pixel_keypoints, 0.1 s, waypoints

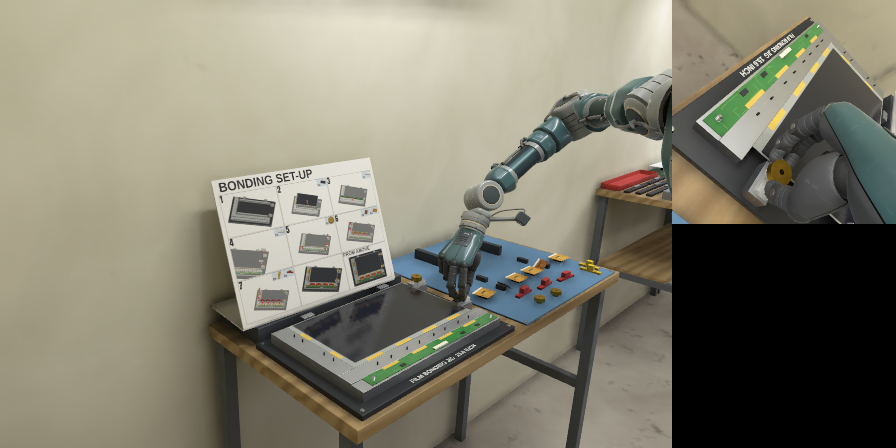R 283 153 1224, -1 95 31, -62 24 -75, 17, tips 15 30 124, 24 61 125, 6 63 125, -10 40 59, -21 40 54. Base. Camera 565, 1 -95 -30

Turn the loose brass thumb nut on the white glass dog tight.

R629525499628599493622602504t503531488i497485495m499483492r500501498l500501498 B500500500
